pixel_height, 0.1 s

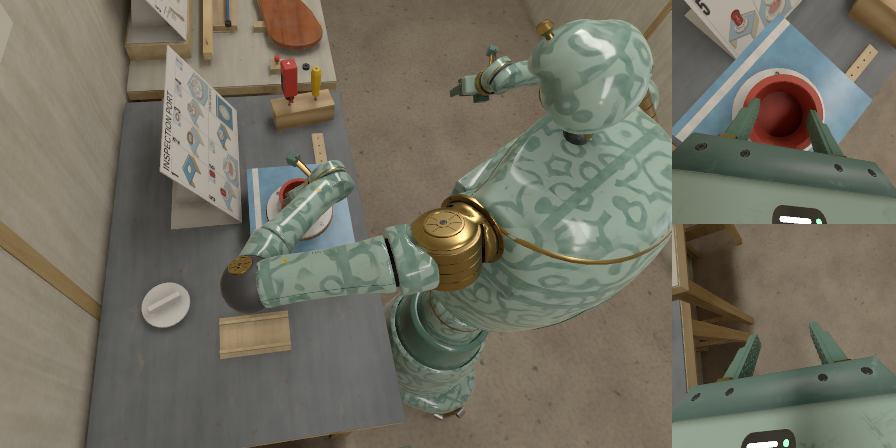R 452 923 991, -10 82 57, 99 1 16, 68. L -25 914 596, -33 86 40, 79 2 61, 64. Base. Camera 1091, 6 87 49, 100 -7 0

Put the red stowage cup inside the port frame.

R464091168 L299197166500500500511 B500500500
